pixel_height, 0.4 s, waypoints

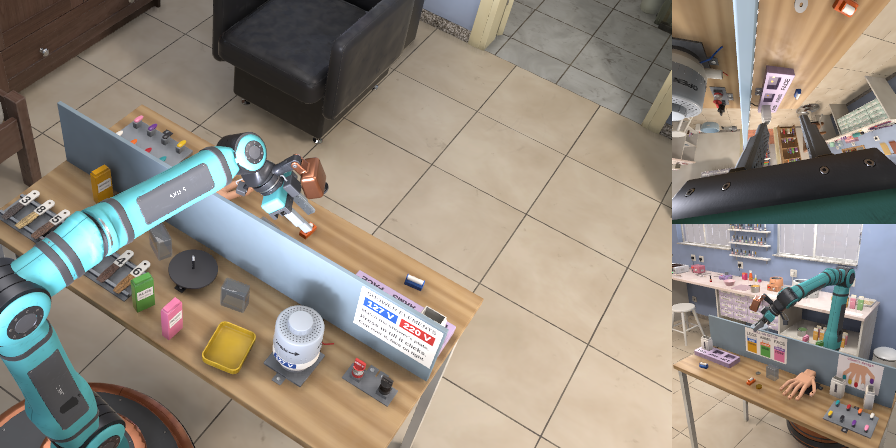R 108 1348 1192, 69 72 -8, 10 1 99, 44. Base. Camera 1583, 10 75 66, 99 -13 0

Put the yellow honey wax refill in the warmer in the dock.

R236193242500467499500 B500500500
